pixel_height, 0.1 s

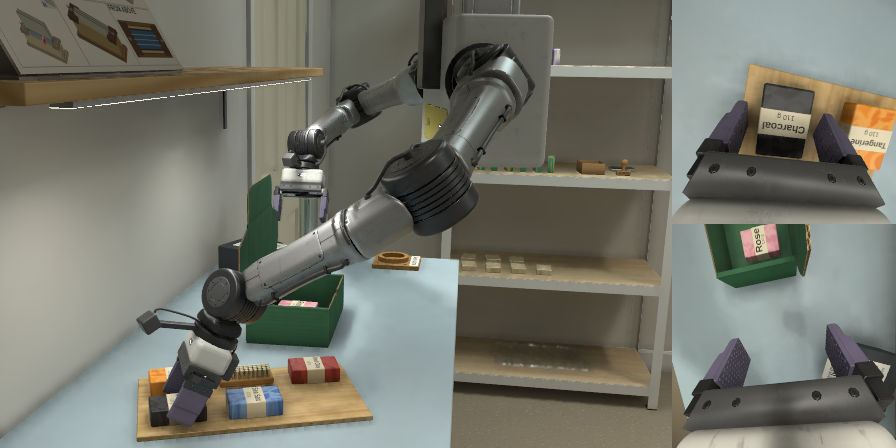R -77 349 1750, -7 87 -49, -99 0 13, 94. L -220 491 1061, -46 88 -13, -28 0 96, 82. Base. Camera 524, 0 21 98, 100 -2 0

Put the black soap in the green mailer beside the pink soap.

R299214174 L179400033500500500460 B500500500
